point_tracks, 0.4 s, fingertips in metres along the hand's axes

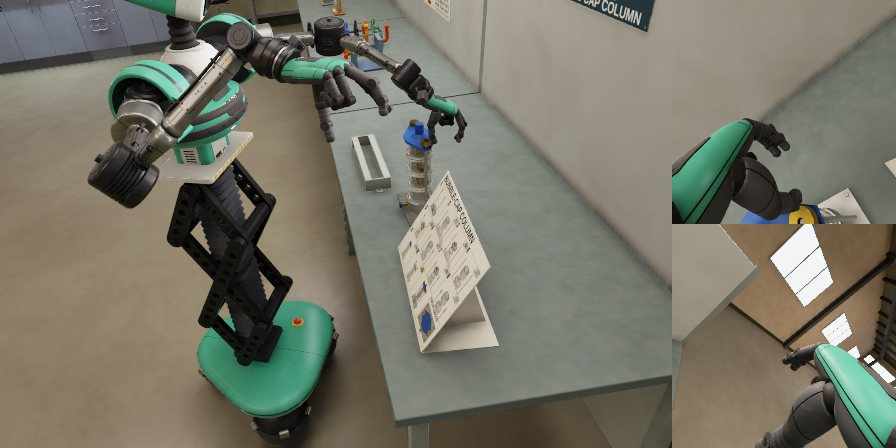R 32 -166 810, 47 87 17, 75 -29 -59, 96, tips 15 -10 123, 24 103 125, 6 103 125, -10 40 66, -22 39 59. L 309 -242 1418, 10 81 58, -99 15 -3, 51, tips 14 -18 124, 24 -84 126, 6 -84 126, -10 -41 66, -22 -39 60. Base. Camera 1740, -11 -81 -58
0: (319.4, 52.0, 0.790)
1: (328.0, 134.6, 0.845)
2: (383.6, 105.2, 0.776)
3 thumb: (0.015, -0.010, 0.123)
4 index: (0.024, 0.103, 0.125)
5 middle: (0.006, 0.103, 0.125)
6 ring: (-0.010, 0.040, 0.066)
7 little: (-0.022, 0.039, 0.059)
10: (444.9, 97.2, 1.348)
11: (431.6, 139.3, 1.417)
12: (456.1, 135.8, 1.419)
13 thumb: (0.014, -0.018, 0.124)
14 index: (0.024, -0.084, 0.126)
15 middle: (0.006, -0.084, 0.126)
16 ring: (-0.010, -0.041, 0.066)
17 little: (-0.022, -0.039, 0.060)
base: (0.000, 0.000, 0.000)

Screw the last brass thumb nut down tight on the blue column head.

0: (318.3, 52.5, 0.789)
1: (327.0, 135.1, 0.844)
2: (382.6, 105.7, 0.775)
3 thumb: (0.015, -0.009, 0.124)
7 little: (-0.021, 0.039, 0.059)
10: (433.4, 100.7, 1.337)
11: (419.4, 143.1, 1.406)
12: (446.7, 139.0, 1.408)
13 thumb: (0.015, -0.010, 0.124)
16 ring: (-0.010, -0.041, 0.065)
17 little: (-0.021, -0.039, 0.060)
